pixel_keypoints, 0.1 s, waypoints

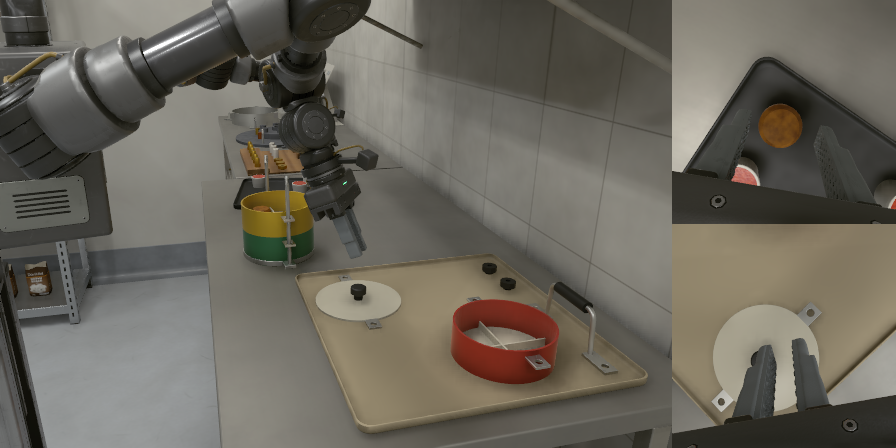R 33 38 940, 38 90 20, -32 33 -89, 16. L -11 -166 1682, 31 83 46, 40 32 -86, 54. Base. Camera 484, 0 -94 -35

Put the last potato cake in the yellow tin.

R491433500 L482369505 B501500500
